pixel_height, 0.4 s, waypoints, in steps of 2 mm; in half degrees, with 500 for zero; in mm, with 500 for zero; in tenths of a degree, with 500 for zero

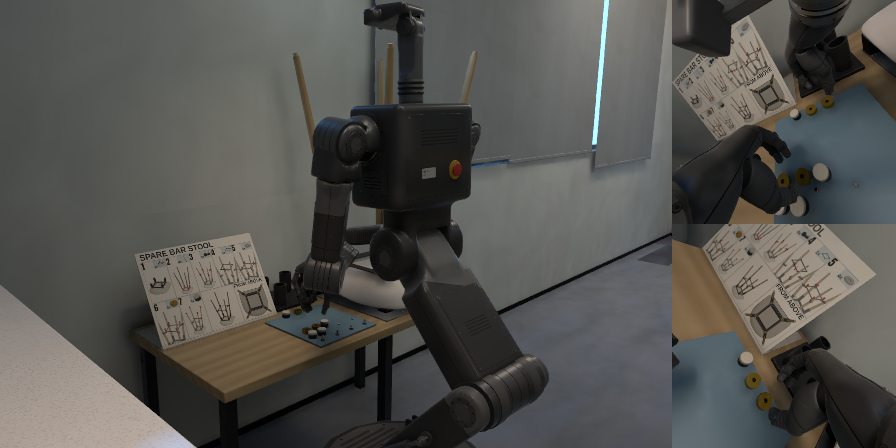R -102 638 1888, 0 100 0, -96 0 29, 37, tips 15 21 125, 24 73 125, 6 73 126, -10 40 66, -21 39 59. L -65 639 1720, 0 100 0, 89 0 -45, 37, tips 15 -20 124, 24 -73 125, 7 -73 125, -10 -40 66, -22 -39 60. Base. Camera 1266, 0 21 98, 100 0 0

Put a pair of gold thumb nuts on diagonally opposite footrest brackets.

R306305288500500500499t500500500i499500500r500501499l500500499 L315324288500500500501t500500500r500500500l500500500 B500500500
